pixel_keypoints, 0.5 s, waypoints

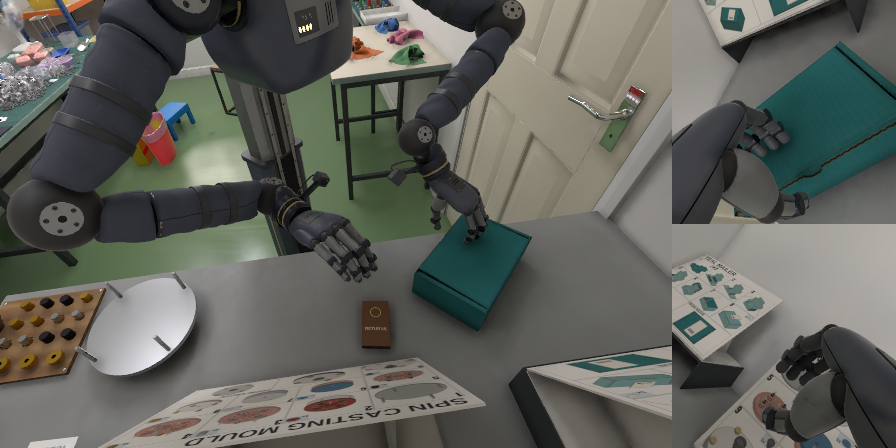R 41 73 542, 59 81 4, 38 -23 -90, 38, tips 15 20 125, 21 74 125, 4 74 126, -13 74 122, -28 76 109. L 257 16 715, 14 72 67, -75 -37 55, 56, tips 15 -11 125, 21 -82 125, 4 -83 125, -12 -82 121, -28 -84 109. Base. Camera 634, -9 -69 -71

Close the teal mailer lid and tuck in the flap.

R482477500516566504533561496t500500500i500501501r500500500l501500500 L626441483602497485633516492t500500500i500500500m500500501r500500500l500500500 B500500500
